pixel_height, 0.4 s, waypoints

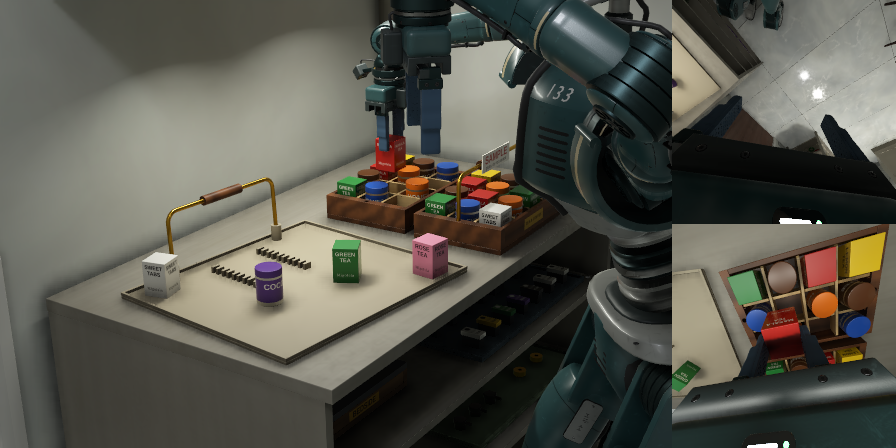R 91 623 2160, 1 100 0, 58 0 82, 42. L 88 339 1229, 0 100 0, 7 0 -100, 110. Base. Camera 776, -1 35 94, 100 3 0

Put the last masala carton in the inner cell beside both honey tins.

R392144144501500500491 L422127437 B500500500
